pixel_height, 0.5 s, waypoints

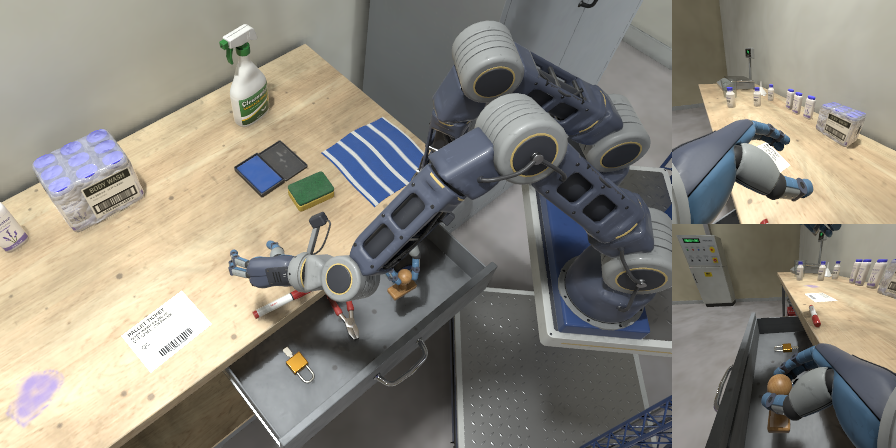R 172 1066 564, 21 68 -70, -97 8 -21, 22, tips 13 21 104, 17 55 105, 3 57 105, -11 50 102. L -126 874 510, -37 58 73, 91 4 42, 52, tips 13 -8 105, 20 -73 106, 5 -74 105, -8 -34 55. Camera 1240, 2 84 55, 100 -2 0

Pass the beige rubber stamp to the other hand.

R344202272493569504486t501520494i499488496m501493497r500498499 L249213327495531509503t500503500i500500500m500500500r500500501
